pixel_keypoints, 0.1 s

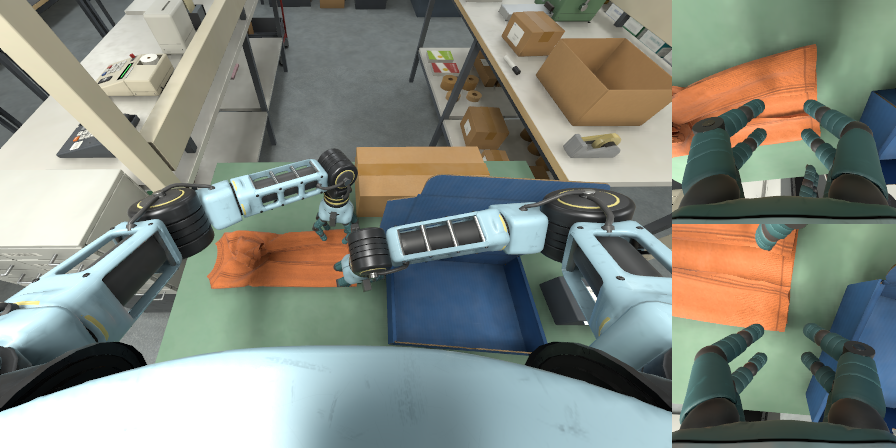R 55 126 619, 0 36 93, 99 -16 6, 40, tips 18 -28 131, 19 28 131, -19 28 131, -19 -28 131. L -1 26 683, -1 63 78, 98 15 -11, 40, tips 19 28 131, 19 -28 131, -19 -28 131, -19 28 131. Base. Head 0 60. Camera 695, 0 -50 -87

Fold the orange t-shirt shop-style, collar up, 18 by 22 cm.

R519554531503569530526568524t500500500i500500500m500500500r500500500 L506461532517506530493505523t500500500i500499500m500500500r500500500 B500500500 E499500
